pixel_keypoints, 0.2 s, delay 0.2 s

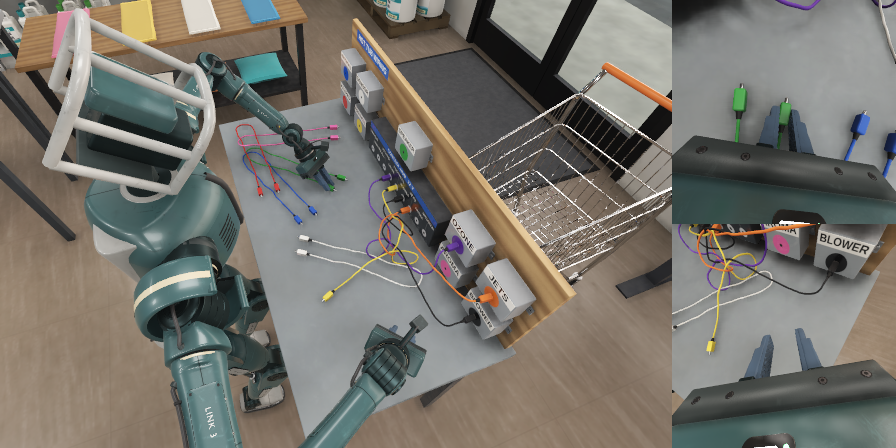R 149 250 835, 32 -2 95, 87 41 -29, 32. L -26 -133 1279, 54 73 42, -55 68 -48, 14. Base. Camera 1824, 1 -58 -82

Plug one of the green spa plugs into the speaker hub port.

L472391464492436470494430465 B500500500
